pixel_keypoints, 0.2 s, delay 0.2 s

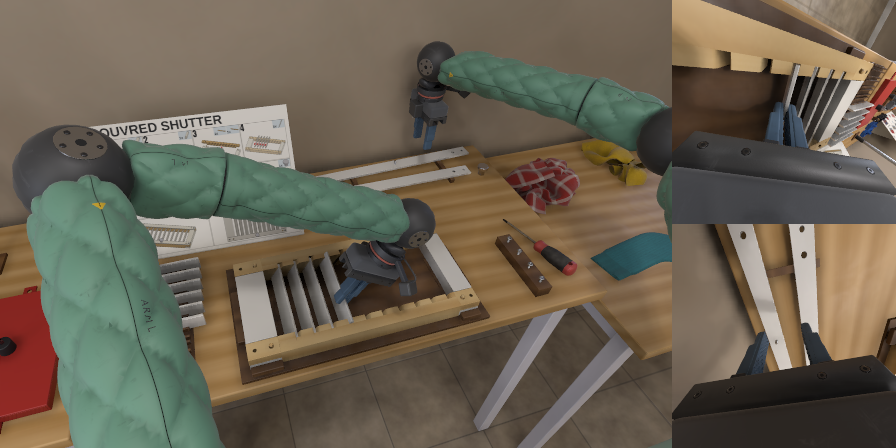R 230 -225 1131, -1 72 69, 32 66 -68, 47. L 14 144 841, -55 70 46, -78 -25 -57, 5. Base. Camera 736, 1 -72 -70

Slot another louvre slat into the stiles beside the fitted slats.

R592310500 L540551505500609506508611502 B500500500
